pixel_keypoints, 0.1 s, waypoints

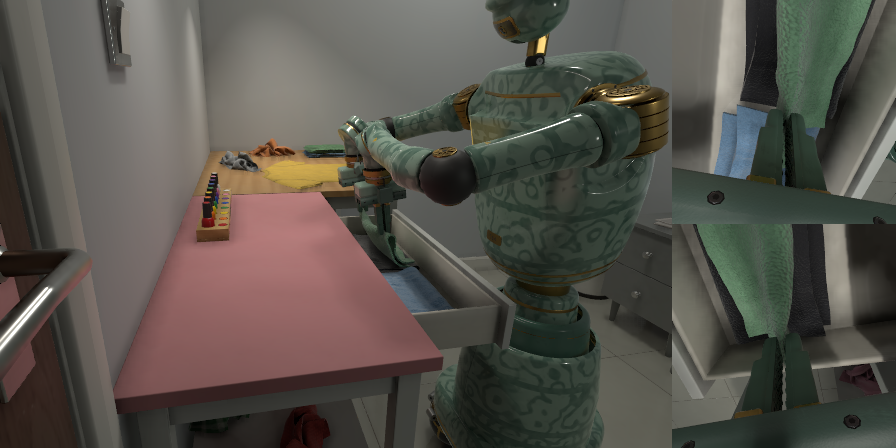R 76 -48 1174, 12 93 34, -97 18 -16, 5. L 116 11 1003, 13 93 34, 97 -19 16, 5. Base. Camera 1132, 2 -95 -32

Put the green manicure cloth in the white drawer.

R518416501529476501517480500 L538439500549509501537513500 B500500500
